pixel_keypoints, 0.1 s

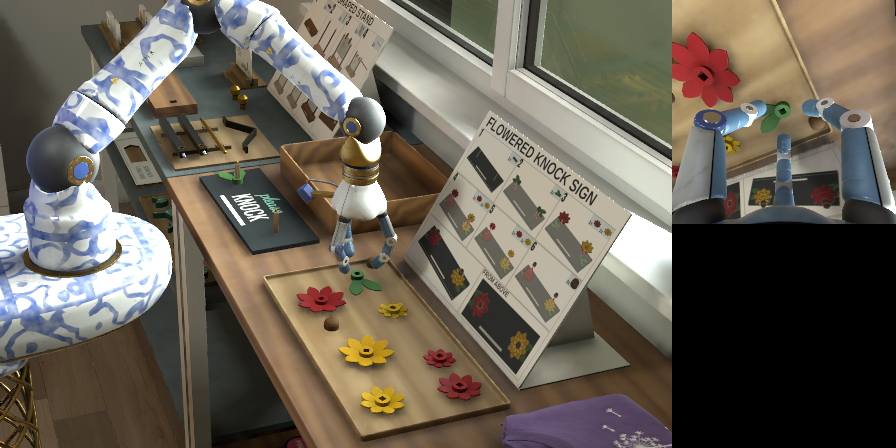R 36 58 1835, -3 89 45, 63 -34 70, 48, tips 0 -32 147, 28 16 146, -28 16 147. Base. Camera 930, 2 -89 -46

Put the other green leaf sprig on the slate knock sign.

R521456500506563499533539501t500500500i500500500m500500500
